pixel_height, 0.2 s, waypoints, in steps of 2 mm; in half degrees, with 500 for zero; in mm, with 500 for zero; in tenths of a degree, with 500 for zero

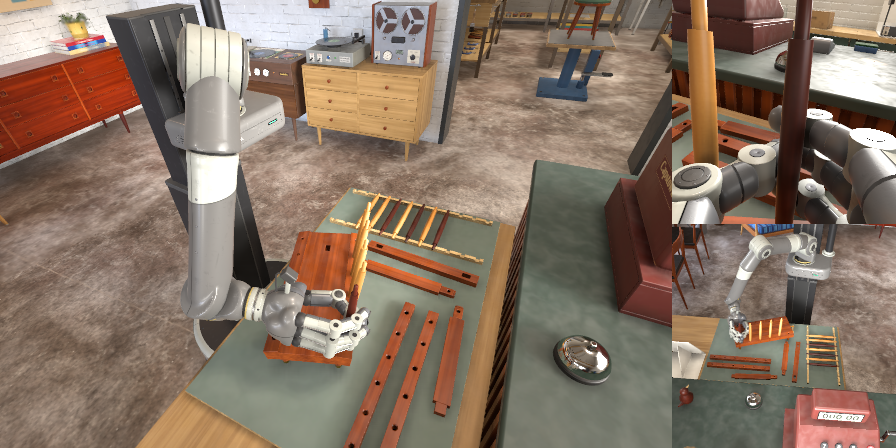R 14 551 377, 97 20 -12, -11 -3 -99, 0, tips 0 -4 172, 30 -3 172, 0 12 178, -30 0 173. Base. Camera 1500, -3 64 77, 100 5 0

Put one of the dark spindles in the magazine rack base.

R351328474501498500500t500517490i500497499m500483493r500497498 B500500500
